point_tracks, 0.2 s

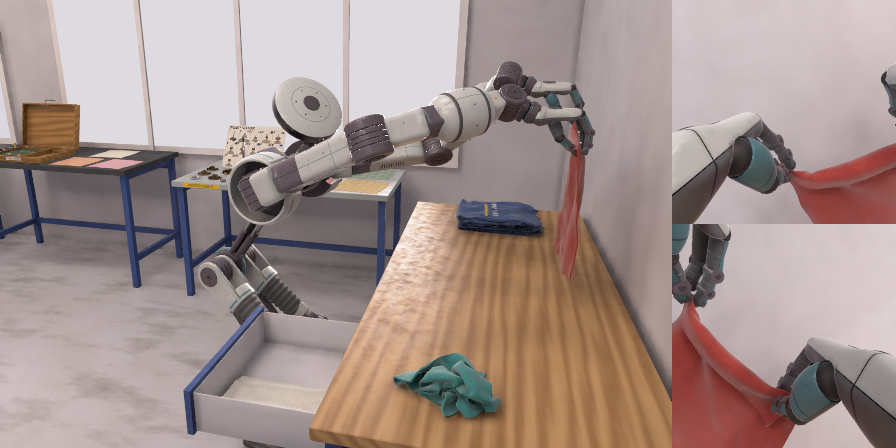R 713 -219 1615, 51 85 14, 82 -44 -37, 0, tips 26 43 154, 31 64 155, 11 62 155. L 770 -338 1801, 52 84 14, -82 44 37, 0, tips 21 -55 152, 36 -68 155, 7 -59 152. Base. Camera 1587, 0 -95 -31
0: (561.6, 111.4, 1.599)
1: (577.2, 149.2, 1.619)
2: (584.0, 145.9, 1.611)
3: (0.026, 0.043, 0.154)
4: (0.031, 0.064, 0.155)
5: (0.011, 0.062, 0.155)
10: (555.8, 85.9, 1.785)
11: (570.0, 120.0, 1.805)
12: (576.0, 116.8, 1.797)
13: (0.021, -0.055, 0.152)
14: (0.036, -0.068, 0.155)
15: (0.007, -0.059, 0.152)
base: (0.000, 0.000, 0.000)

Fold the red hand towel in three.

0: (561.5, 111.4, 1.599)
1: (577.2, 149.2, 1.619)
2: (584.0, 145.8, 1.611)
3: (0.026, 0.082, 0.137)
4: (0.028, 0.039, 0.143)
5: (0.007, 0.049, 0.148)
10: (555.7, 85.8, 1.785)
11: (570.0, 120.0, 1.805)
12: (576.0, 116.8, 1.797)
13: (0.026, -0.085, 0.137)
14: (0.029, -0.046, 0.145)
15: (0.007, -0.051, 0.148)
